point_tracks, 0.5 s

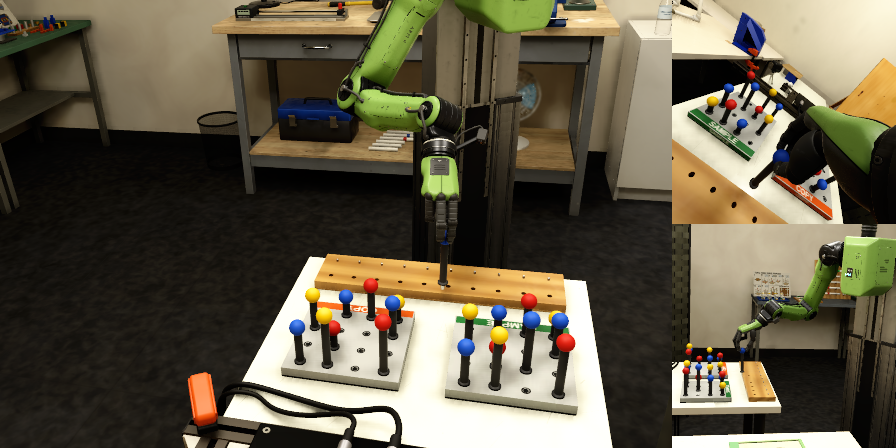R 201 16 1197, 3 94 33, -14 33 -93, 17, tips 15 33 123, 23 65 125, 6 64 125, -10 43 55. Camera 742, -5 -88 -47
0: (446.2, 168.1, 1.158)
1: (444.3, 228.2, 1.214)
2: (444.5, 235.0, 1.180)
3: (0.015, 0.033, 0.123)
4: (0.023, 0.065, 0.125)
5: (0.006, 0.064, 0.125)
6: (-0.010, 0.043, 0.055)

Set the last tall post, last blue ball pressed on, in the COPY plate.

0: (430.3, 191.1, 1.061)
1: (427.7, 256.8, 1.111)
2: (424.9, 261.4, 1.092)
3: (0.018, 0.062, 0.110)
4: (0.021, 0.049, 0.119)
5: (0.005, 0.049, 0.119)
6: (-0.010, 0.043, 0.056)
